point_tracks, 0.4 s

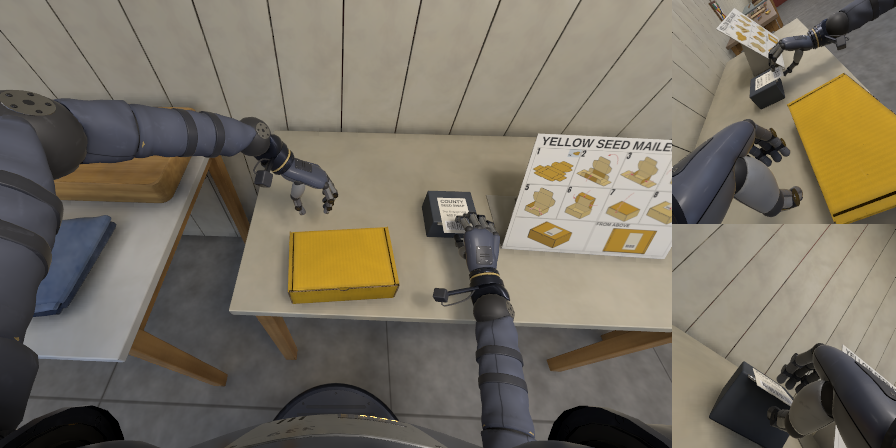R 311 14 744, 3 -34 94, 2 -94 -34, 31, tips 15 24 125, 21 70 125, 4 70 125, -12 70 122, -27 72 109. L -52 -37 711, 2 68 73, -99 12 -8, 42, tips 16 -19 125, 21 -75 126, 4 -75 126, -12 -76 121, -27 -78 109. Base. Head 0 55. Camera 698, 0 -57 -82
0: (478.7, 248.6, 0.631)
1: (456.7, 237.8, 0.753)
2: (460.1, 219.0, 0.736)
3: (0.015, 0.024, 0.125)
4: (0.021, 0.070, 0.125)
5: (0.004, 0.070, 0.125)
6: (-0.012, 0.070, 0.122)
7: (-0.027, 0.072, 0.109)
10: (309.2, 166.9, 0.623)
11: (300.5, 209.1, 0.709)
12: (326.0, 206.2, 0.714)
13: (0.016, -0.019, 0.125)
14: (0.021, -0.075, 0.126)
15: (0.004, -0.075, 0.126)
16: (-0.012, -0.076, 0.121)
17: (-0.027, -0.078, 0.109)
base: (0.000, 0.000, 0.000)
head: (0.000, 0.961)

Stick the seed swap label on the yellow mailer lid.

0: (478.7, 248.5, 0.632)
1: (457.2, 234.9, 0.750)
2: (459.5, 222.0, 0.738)
3: (0.015, 0.033, 0.125)
4: (0.021, 0.061, 0.125)
5: (0.004, 0.061, 0.125)
6: (-0.012, 0.061, 0.122)
7: (-0.028, 0.064, 0.109)
10: (309.2, 166.8, 0.624)
11: (300.6, 209.1, 0.709)
12: (326.0, 206.2, 0.714)
15: (0.004, -0.075, 0.125)
